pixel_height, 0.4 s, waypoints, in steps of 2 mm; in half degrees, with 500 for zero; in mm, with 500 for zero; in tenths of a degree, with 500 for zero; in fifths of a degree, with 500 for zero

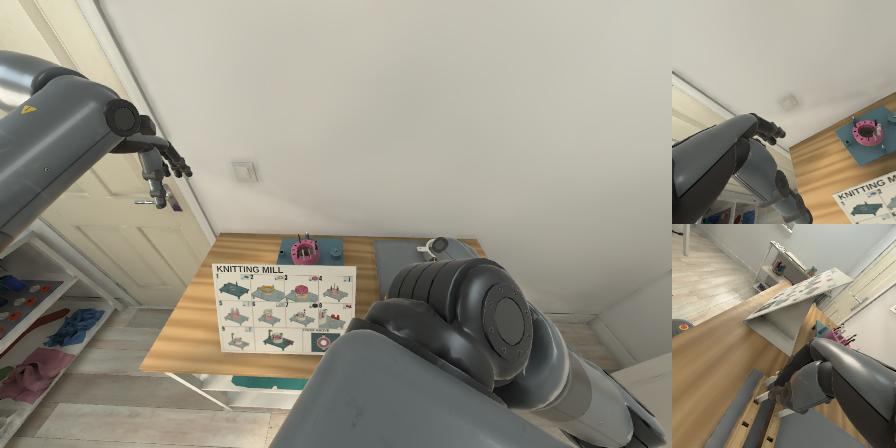R 237 673 388, 1 100 0, -100 1 6, 0, tips 24 36 125, 24 53 123, 6 44 75, -13 41 67. L -347 257 406, -1 100 0, 15 0 -99, 96, tips 17 13 122, 29 -106 123, 6 -107 125, -18 -107 121. Base. Head -58 42. Camera 1587, 0 67 74, 100 0 0

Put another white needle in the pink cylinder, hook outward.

R409286481499502501500t501511496i500494497m500500500r500500499 L171184665 B500500500
